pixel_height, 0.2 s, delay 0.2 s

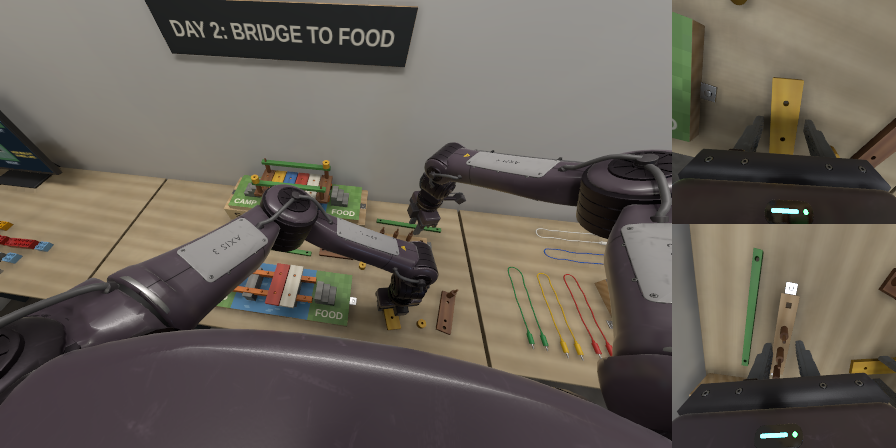R 265 635 413, 0 100 0, 12 0 -99, 33. L 168 718 174, 0 100 0, 100 0 10, 58. Base. Head 8 56. Camera 747, 0 83 55, 100 0 0

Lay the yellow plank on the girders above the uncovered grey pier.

R414225113 L389306015500500500460 B500500500
